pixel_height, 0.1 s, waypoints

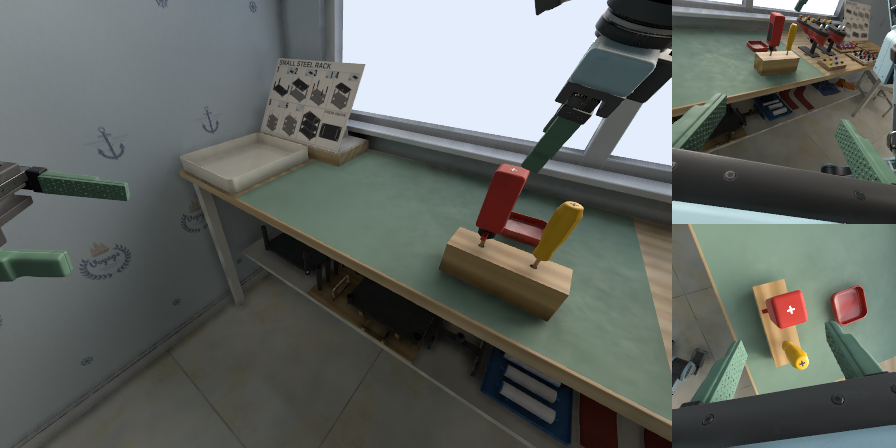R 272 115 336, 0 94 34, 64 -26 72, 80. L -238 145 205, 94 26 22, 23 -1 -97, 110. Base. Camera 395, 0 59 81, 100 0 0

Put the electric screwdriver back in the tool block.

done
